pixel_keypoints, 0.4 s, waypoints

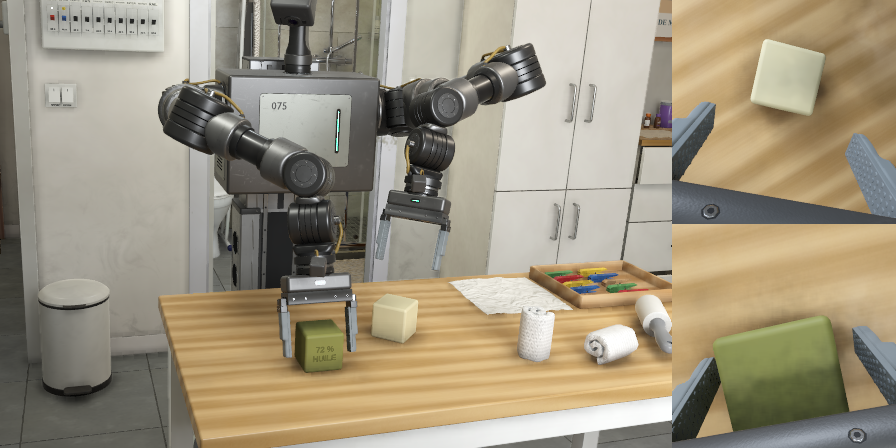R -27 204 1292, 6 100 -6, -95 4 -31, 100. L 134 64 1447, -20 98 -5, -90 -16 40, 100. Camera 1403, 5 -96 -26

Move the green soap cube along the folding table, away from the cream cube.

R479579501499684493466688509 L583456500
